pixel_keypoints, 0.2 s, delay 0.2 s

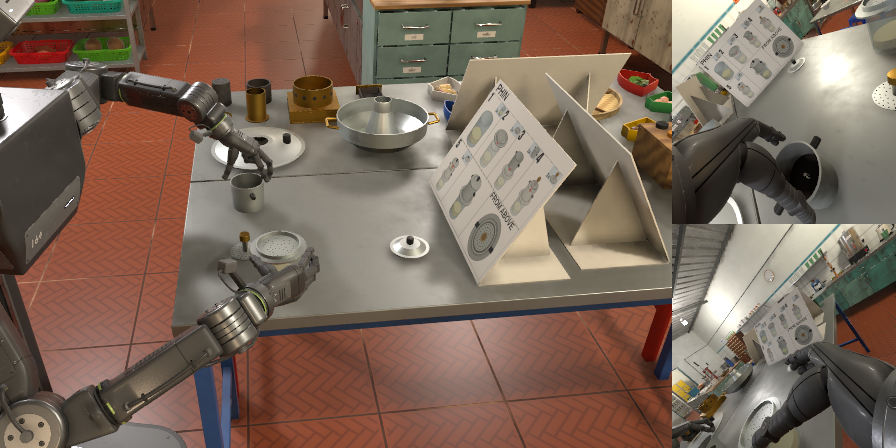R -92 56 1155, -15 -43 89, 99 -8 12, 81, tips 13 -10 103, 18 89 104, 3 90 105, -11 90 102, -24 88 86. L -206 -110 1550, 0 84 55, -100 -2 3, 81, tips 12 11 103, 20 -86 105, 6 -89 105, -8 -34 56, -18 -33 50. Base. Camera 836, 0 -84 -55

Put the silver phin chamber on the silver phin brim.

R452601500t500500500i500500500r500500500 L408370508390439507432440507t500500500i500498500m500501500r500500500l500500500 B500500500
